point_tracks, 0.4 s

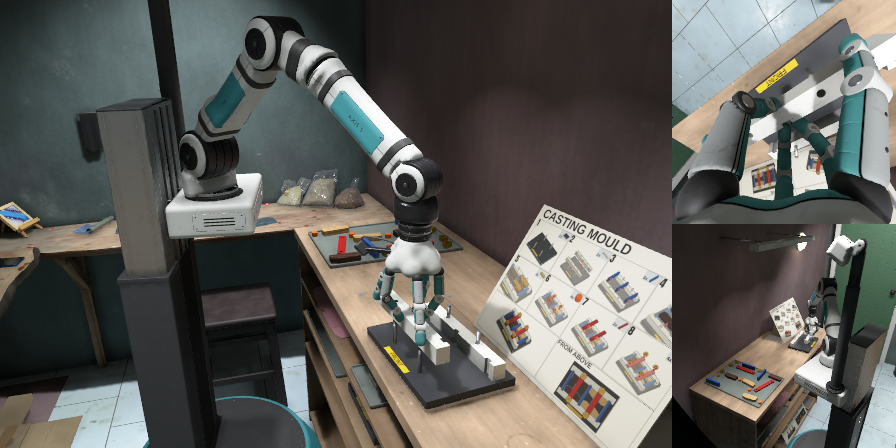R 140 165 930, 0 95 30, 95 -10 30, 22, tips 0 -22 147, 90 -30 145, 10 14 146, -10 14 146, -100 -32 140. Base. Camera 584, -3 -94 -33
0: (412.9, 251.4, 0.893)
1: (400.0, 313.1, 0.923)
2: (420.1, 309.8, 0.936)
3: (0.000, -0.022, 0.147)
4: (0.090, -0.030, 0.145)
5: (0.010, 0.014, 0.146)
6: (-0.010, 0.014, 0.146)
7: (-0.100, -0.032, 0.140)
base: (0.000, 0.000, 0.000)

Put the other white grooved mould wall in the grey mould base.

0: (412.2, 256.3, 0.897)
1: (403.0, 317.0, 0.929)
2: (416.0, 314.8, 0.937)
3: (0.000, -0.001, 0.135)
4: (0.089, -0.029, 0.145)
5: (0.016, 0.000, 0.141)
6: (-0.016, 0.001, 0.141)
